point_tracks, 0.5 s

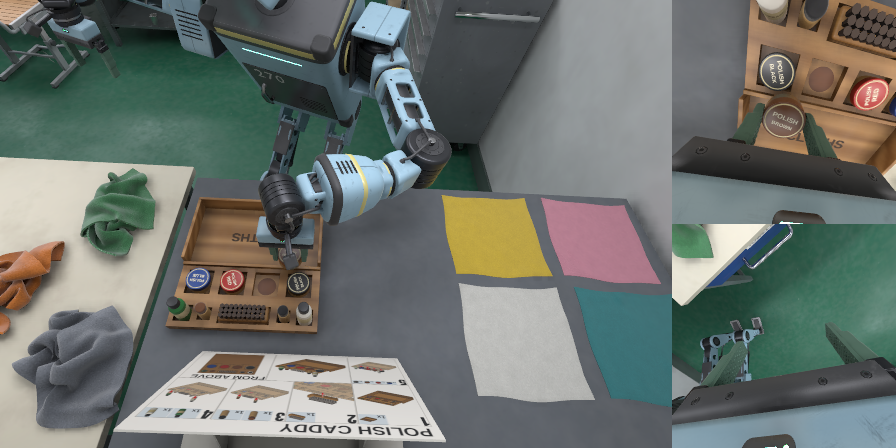R -657 -434 923, -5 54 84, -92 -35 17, 110. L -105 71 764, -4 54 84, -100 -5 -2, 53. Base. Camera 770, 4 -54 -84
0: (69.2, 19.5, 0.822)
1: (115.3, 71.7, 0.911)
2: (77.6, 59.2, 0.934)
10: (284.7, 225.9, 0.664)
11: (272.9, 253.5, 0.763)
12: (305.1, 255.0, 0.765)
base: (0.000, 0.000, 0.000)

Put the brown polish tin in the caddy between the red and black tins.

0: (69.2, 19.5, 0.822)
1: (115.3, 71.7, 0.911)
2: (77.6, 59.3, 0.934)
10: (255.0, 249.0, 0.655)
11: (248.8, 274.0, 0.755)
12: (277.9, 275.2, 0.756)
